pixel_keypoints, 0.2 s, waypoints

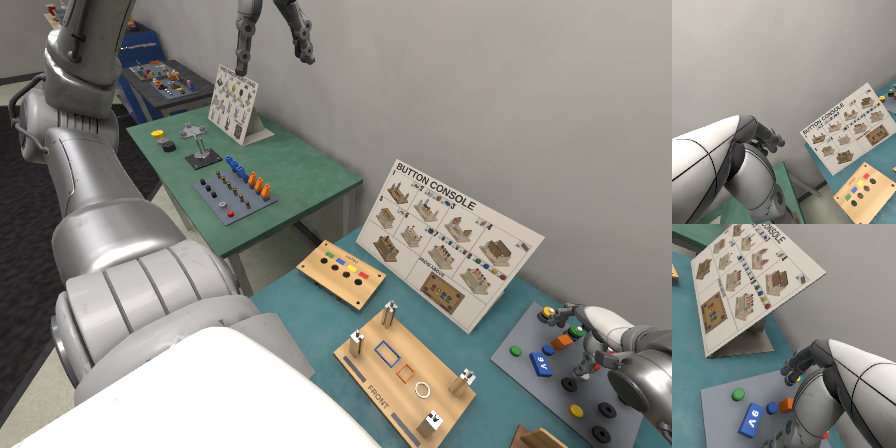R 478 250 586, 1 72 69, 17 -69 71, 83, tips 11 2 134, 26 101 135, 6 101 135, -11 44 71. L -98 -270 469, 0 72 70, -77 45 -46, 104, tips 9 10 133, 25 -112 135, 7 -113 135, -11 -113 131. Base. Head 50 44. Camera 1516, 0 -71 -70

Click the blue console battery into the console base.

R755650543734724544708656533t500503500i500497500m500498500r500500500 L427124503 B500501500
